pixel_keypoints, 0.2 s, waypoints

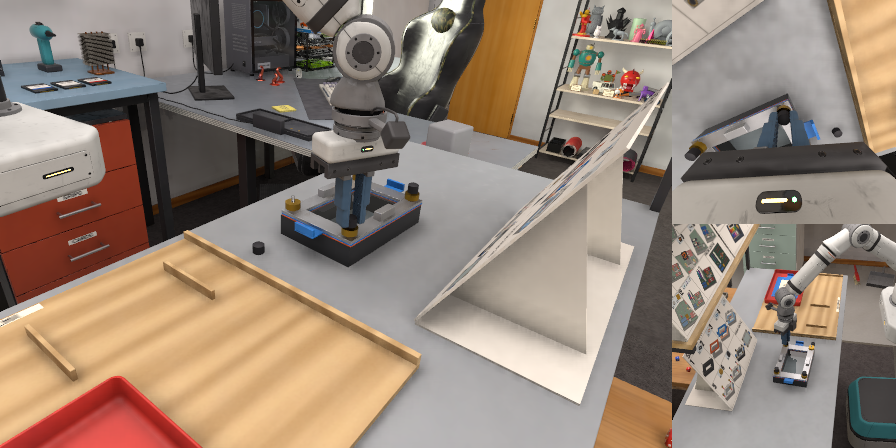R 21 -12 644, -6 88 47, -86 20 -47, 16. Base. Camera 369, 6 -88 -47

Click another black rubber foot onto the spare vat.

R521365500522485497506491503 B500500500
